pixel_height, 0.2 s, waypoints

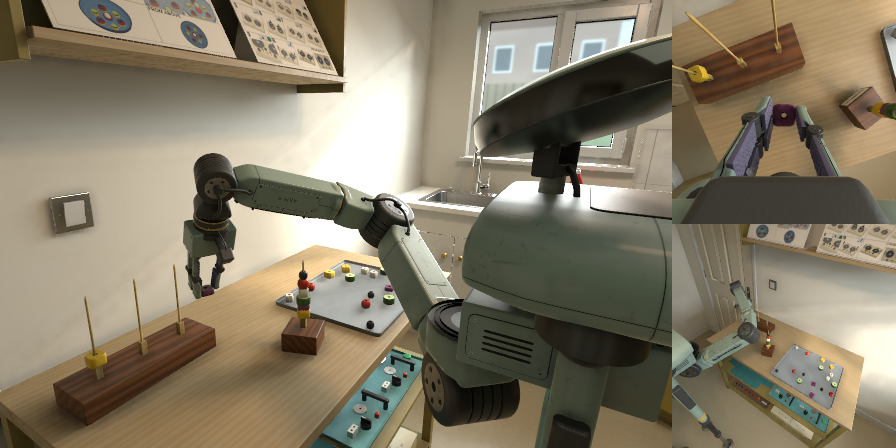R -264 340 764, -23 93 29, 79 0 62, 29. Base. Camera 574, 0 27 96, 100 -1 0

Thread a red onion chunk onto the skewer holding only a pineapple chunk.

R149276256500480501498 B500500500
